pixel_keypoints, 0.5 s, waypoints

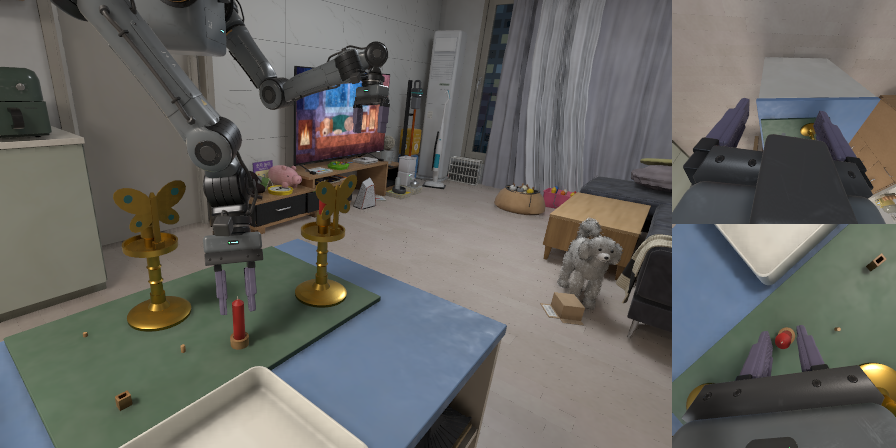R -169 140 659, 10 99 -6, -95 7 -31, 36. L 101 -290 1166, -6 98 18, 65 17 -74, 94. Base. Camera 456, 5 -94 -34

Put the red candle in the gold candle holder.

R397529503419629502386636503 L535296500 B500500500
